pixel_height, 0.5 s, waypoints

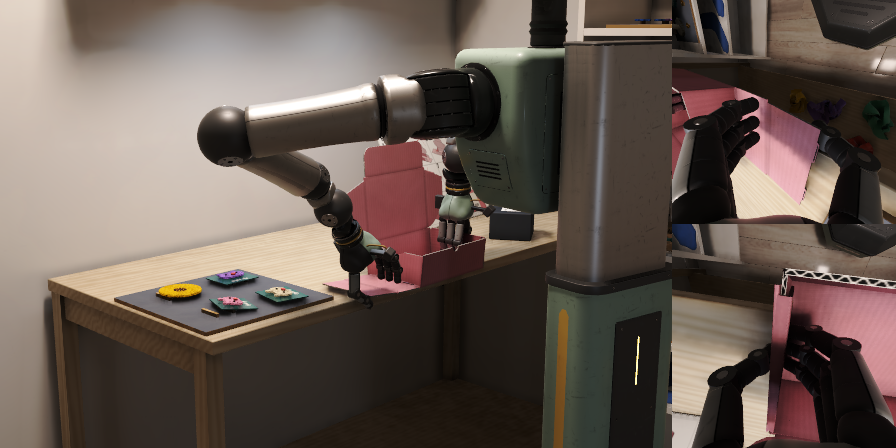R 287 531 2177, 2 99 12, -55 11 -83, 4, tips 0 -14 142, 23 12 143, 0 7 146, -23 3 147. L 85 541 1893, 40 82 42, -57 58 -59, 60, tips 0 41 145, 23 -37 147, 0 -37 147, -23 -37 147. Base. Camera 563, 0 21 98, 100 1 0

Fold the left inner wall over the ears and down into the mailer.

R456252027500499499496t500526485i500487494m500487495r500485493 L383262073503517513497t500496500i500500500m500500500r500500500 B500500500
